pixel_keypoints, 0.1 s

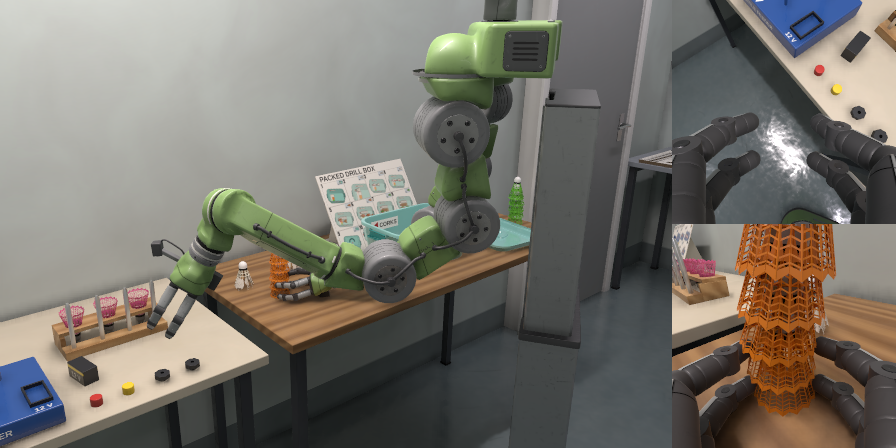R -159 184 1830, -98 16 15, 10 -32 94, 47, tips 18 -32 146, 18 32 146, -18 32 147, -18 -32 147. L -319 180 1153, -52 80 28, 2 -32 95, 42, tips 19 29 146, 18 -29 147, -18 -29 146, -18 29 147. Base. Camera 791, -1 -95 -32

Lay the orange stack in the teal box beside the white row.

R485576498444590502448579494t500504499i500493499m500493499r500507499 L360567500335629502326654498t500500500i500500500m500500499r500500499 B500500500
